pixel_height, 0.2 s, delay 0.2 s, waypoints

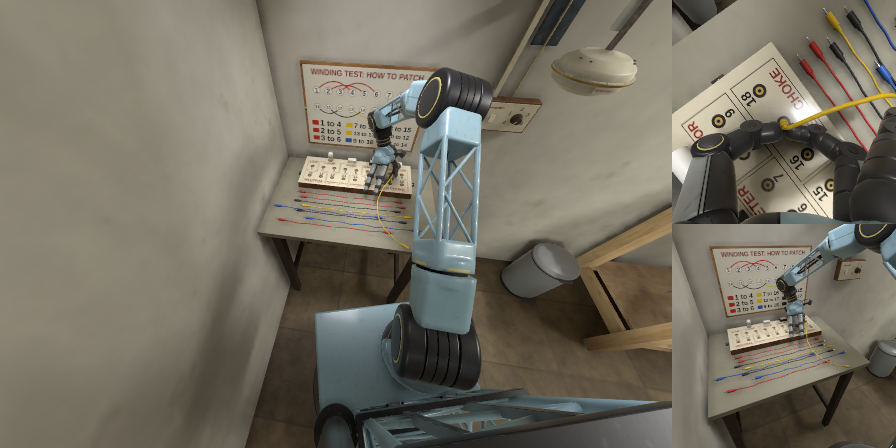R 253 739 788, 27 91 -32, -75 -1 -66, 3, tips 0 -14 158, 30 125 156, 0 12 160, -30 127 155. Base. Camera 787, 0 81 59, 100 0 0

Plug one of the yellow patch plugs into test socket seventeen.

R388182038500500500497t500514492i500500500m500477485 B500500500
